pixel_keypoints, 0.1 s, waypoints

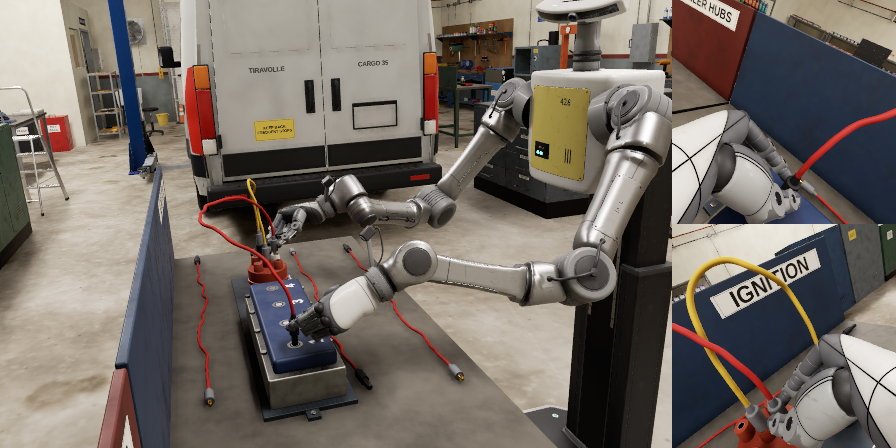R -152 45 1434, -45 74 -49, -82 -12 56, 3, tips 16 38 134, 17 65 136, 7 49 67, -11 46 60. L -69 176 1006, -74 43 52, 42 -31 85, 4, tips 16 -37 135, 18 -65 136, 7 -49 67, -11 -47 60. Base. Camera 604, -5 -95 -29

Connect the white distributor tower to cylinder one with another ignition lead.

R462480502442532504437530501t506538480i508463480m500500500r500501499 L511617504463650501459657506t508479493i502521492m500500500r500499499 B500500500
